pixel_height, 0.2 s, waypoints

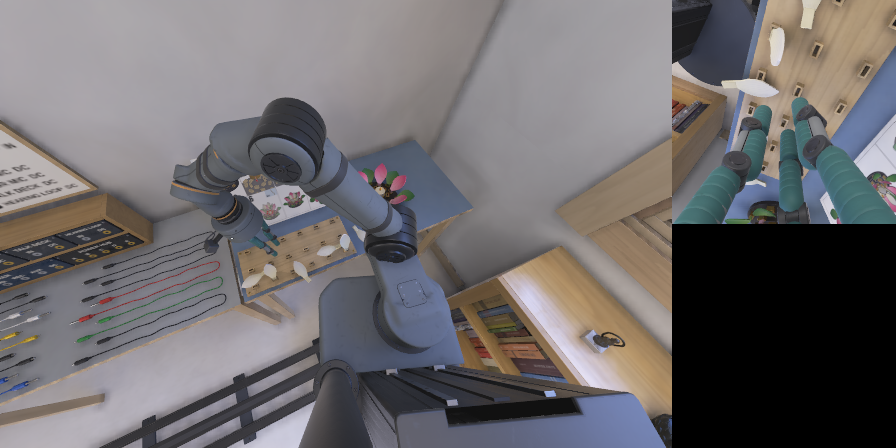R -193 625 264, 24 97 -2, -97 24 7, 23. Base. Head -4 61. Camera 759, 0 88 48, 100 0 0

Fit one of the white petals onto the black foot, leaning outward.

R262257117494502501500 E499500
